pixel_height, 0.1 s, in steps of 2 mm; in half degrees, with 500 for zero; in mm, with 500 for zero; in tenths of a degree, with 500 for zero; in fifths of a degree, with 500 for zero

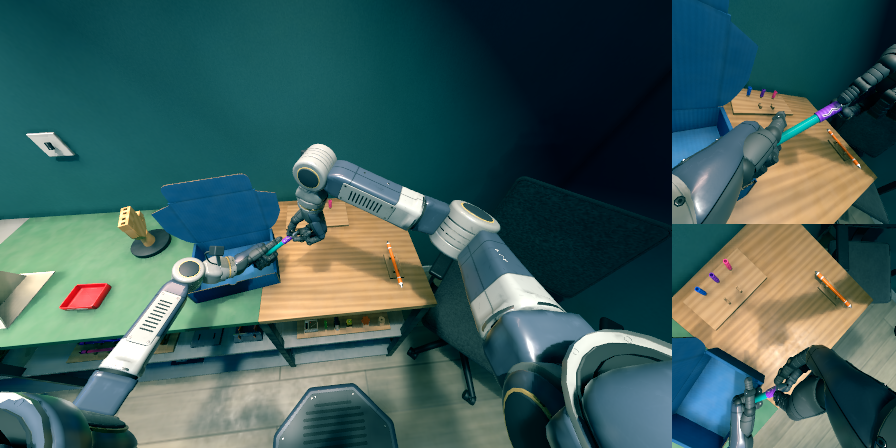R -112 463 379, -72 69 -6, 67 71 20, 5, tips 16 38 123, 24 58 125, 6 57 125, -10 40 60, -21 39 55. L -158 580 357, 86 49 -11, -9 -7 -99, 0, tips 54 -100 78, 23 -46 56, 5 -43 52, -12 -41 46, -28 -39 50. Base. Head -5 48. Camera 1484, 0 74 67, 100 0 0

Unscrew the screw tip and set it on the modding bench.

R293233511505495500495t501519492i498489496m500490495r500501498l500500499 L282264452t500500500i500499499m500499501r500499499l500499499 B500500500 E500500
